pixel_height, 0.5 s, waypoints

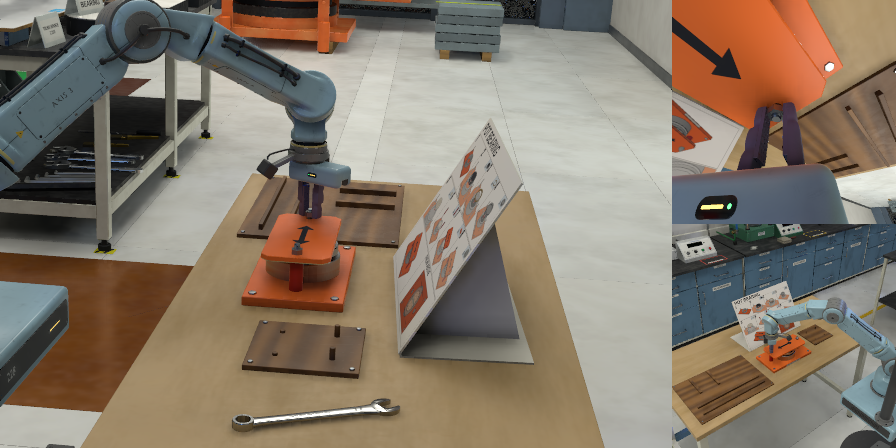R -27 556 1832, 0 100 0, -82 1 57, 16. Base. Camera 641, 1 30 95, 100 -4 0

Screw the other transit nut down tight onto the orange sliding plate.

R310207086501630499484 B500500500
